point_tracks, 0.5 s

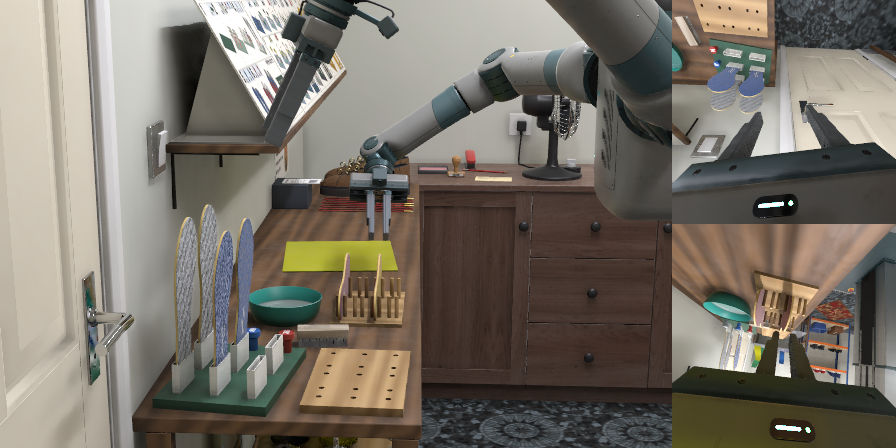R 91 19 2178, -3 70 -71, 100 4 -1, 19. L -87 -131 1421, -42 88 20, 10 26 -96, 81. Base. Camera 1446, -1 -98 -22
0: (377.7, 193.5, 2.263)
1: (368.5, 231.5, 2.178)
2: (386.6, 232.2, 2.178)
10: (308.9, 50.1, 1.397)
11: (274.5, 135.7, 1.372)
12: (271.3, 123.2, 1.469)
base: (0.000, 0.000, 0.000)

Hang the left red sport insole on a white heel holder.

0: (382.4, 203.8, 2.274)
1: (371.3, 241.4, 2.189)
2: (389.4, 241.6, 2.186)
10: (308.6, 50.4, 1.397)
11: (274.3, 136.1, 1.372)
12: (271.1, 123.5, 1.469)
